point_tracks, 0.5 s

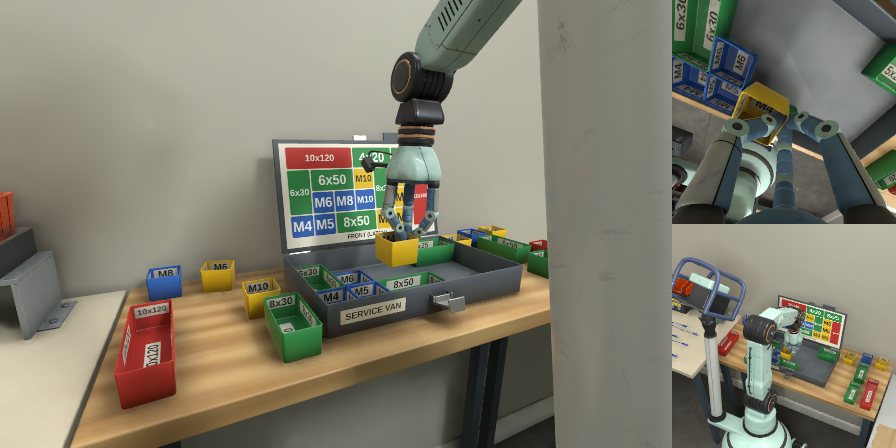R 124 17 574, -4 98 21, 93 -4 38, 0, tips 0 -9 146, 5 4 146, -5 4 145. Base. Camera 268, 0 -97 -23
0: (412.5, 163.0, 0.549)
1: (401.4, 233.2, 0.570)
2: (411.1, 232.6, 0.578)
3: (0.000, -0.009, 0.146)
4: (0.005, 0.004, 0.146)
5: (-0.005, 0.004, 0.145)
base: (0.000, 0.000, 0.000)

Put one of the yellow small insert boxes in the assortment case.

0: (466.8, 170.3, 0.563)
1: (450.2, 239.0, 0.581)
2: (466.7, 237.6, 0.596)
3: (0.000, 0.011, 0.134)
4: (-0.018, -0.010, 0.126)
5: (0.018, -0.010, 0.126)
